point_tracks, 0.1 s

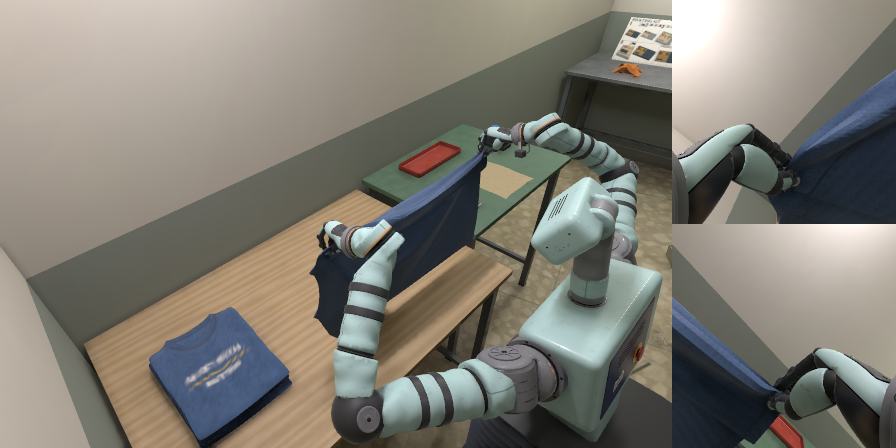R 442 -220 1221, -24 51 82, -62 -73 28, 2, tips 14 29 105, 18 42 106, 3 44 106. L -13 53 917, -24 52 82, 62 73 -28, 1, tips 13 -29 105, 18 -43 106, 1 -42 105. Base. Camera 1027, -7 -79 -61
0: (504.5, 121.8, 1.122)
1: (483.8, 152.8, 1.218)
2: (478.6, 147.9, 1.224)
3: (0.014, 0.029, 0.105)
4: (0.018, 0.042, 0.106)
5: (0.003, 0.044, 0.106)
10: (342.9, 218.2, 0.819)
11: (332.3, 249.8, 0.914)
12: (326.5, 242.9, 0.920)
13: (0.013, -0.029, 0.105)
14: (0.018, -0.043, 0.106)
15: (0.001, -0.042, 0.105)
base: (0.000, 0.000, 0.000)

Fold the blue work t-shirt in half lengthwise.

0: (509.9, 111.7, 1.097)
1: (487.7, 143.6, 1.194)
2: (482.9, 139.0, 1.199)
3: (0.017, 0.064, 0.086)
4: (0.015, 0.019, 0.092)
5: (0.004, 0.032, 0.099)
10: (345.8, 207.4, 0.794)
11: (333.6, 240.2, 0.890)
12: (328.0, 233.5, 0.896)
13: (0.017, -0.065, 0.086)
14: (0.014, -0.018, 0.091)
15: (0.005, -0.032, 0.099)
